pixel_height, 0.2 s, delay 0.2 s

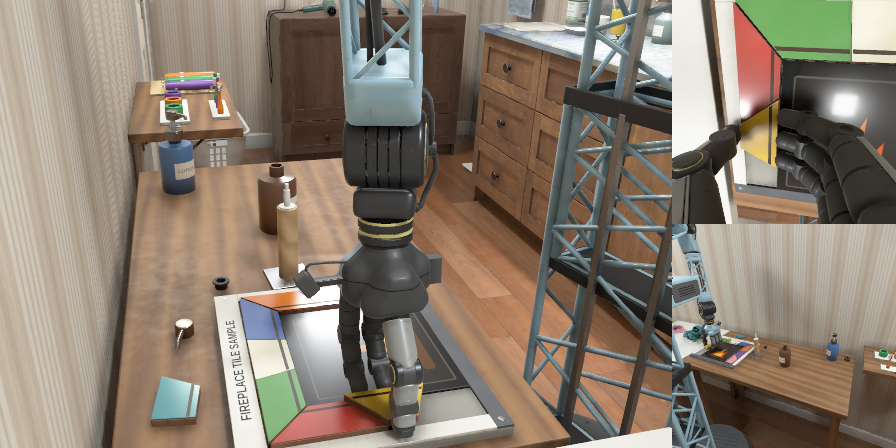R 60 481 627, 2 99 -10, -24 11 97, 44, tips 0 -68 178, 30 0 169, 0 0 169, -30 -1 169. Camera 514, 0 41 91, 100 -1 0

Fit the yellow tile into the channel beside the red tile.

R383380034500500500521t500483495i500505503m500505503r500505503
